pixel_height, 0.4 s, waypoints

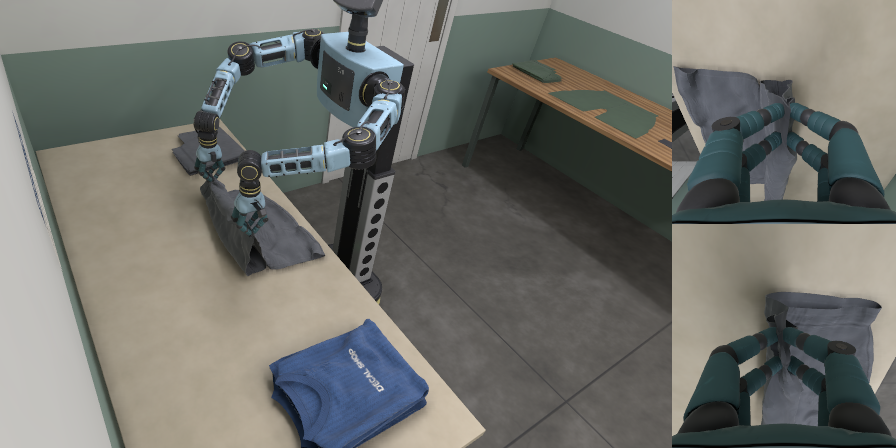R -346 1021 1437, 0 100 0, 84 0 55, 0, tips 18 -11 128, 19 5 126, -19 8 128, -19 -8 128. L -152 942 1078, 0 100 0, -84 -1 -54, 0, tips 19 10 128, 19 -6 127, -19 -8 128, -19 8 128. Base. Camera 1148, 7 64 77, 99 -12 0

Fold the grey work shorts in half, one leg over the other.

R210175127500500500500t500526484i500468474m500465472r500536471 L249227207500500500499t500474484i500534473m500537470r500464471 B499500500
